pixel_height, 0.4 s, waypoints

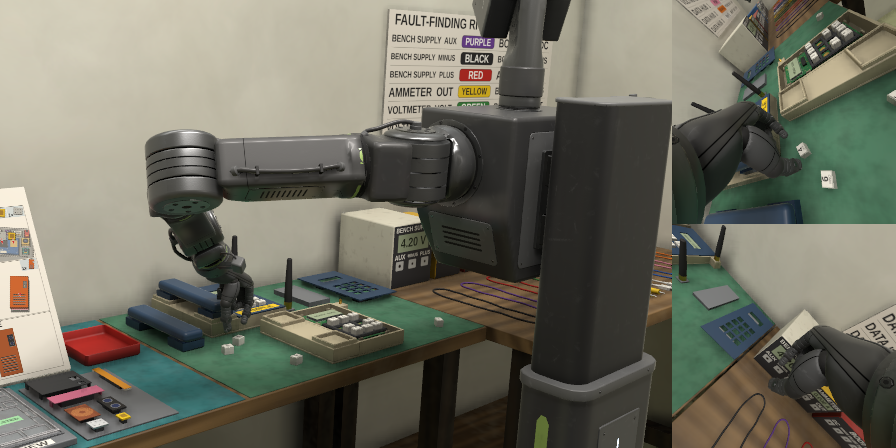R 217 361 1788, 0 100 -1, -78 1 62, 12, tips 13 22 105, 13 57 106, 6 36 62, -8 34 56, -18 33 50. L -147 487 1451, 0 100 0, -48 0 -88, 21, tips 13 -16 105, 13 -63 106, 5 -36 62, -9 -34 55, -19 -34 49. Base. Camera 526, 1 21 98, 100 -5 0

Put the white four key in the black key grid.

R433217167501496501499t500500500i500499500m500500500r500500500l500500500 L234321039500500500501t500500500m500500500r500500500l500500499 B500500500
